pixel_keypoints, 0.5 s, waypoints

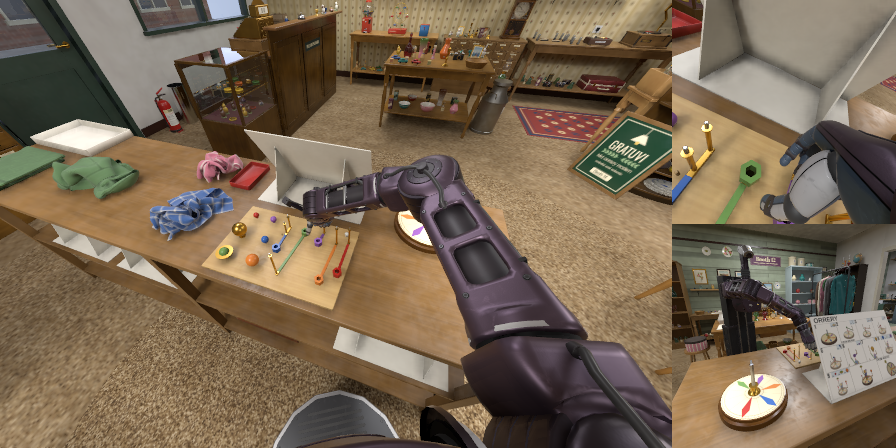R -75 12 716, -33 65 68, 41 -55 73, 22, tips 13 15 104, 13 63 105, 5 37 62, -9 34 55, -18 33 50. Base. Head -10 47. Camera 588, 0 -68 -73

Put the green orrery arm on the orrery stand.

R478472549465516540472503548t500500500i500500500m500500500r500500500l500500500 B500500500
